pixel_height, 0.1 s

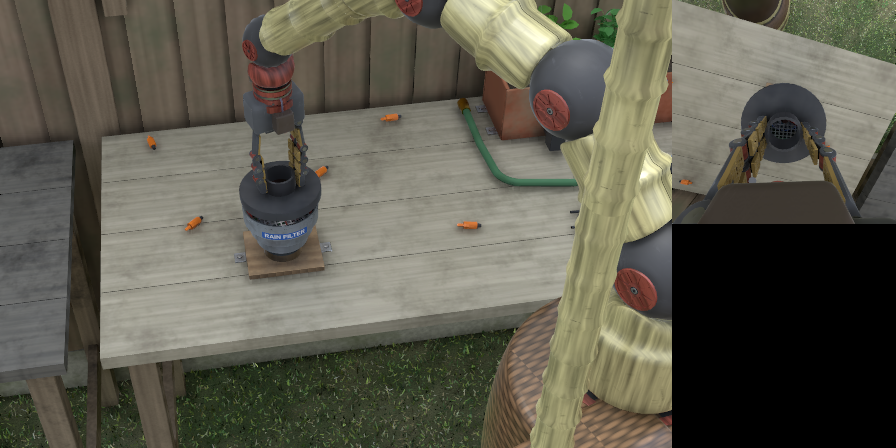R -107 1125 1323, 1 100 0, -89 1 -45, 54. Camera 1316, 0 68 73, 100 1 0

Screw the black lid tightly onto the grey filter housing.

R277175191500496501486
